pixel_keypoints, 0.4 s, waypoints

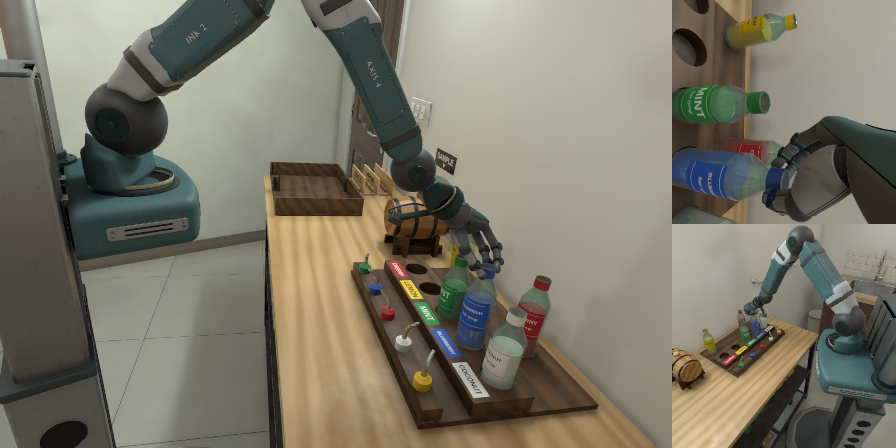R 277 83 719, 34 94 -11, 75 -20 63, 21, tips 15 29 124, 24 65 125, 6 65 125. Base. Camera 540, 8 -92 -39

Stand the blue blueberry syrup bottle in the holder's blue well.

R624477500644569507651563494t500516496i499491498m500492497 B500500500
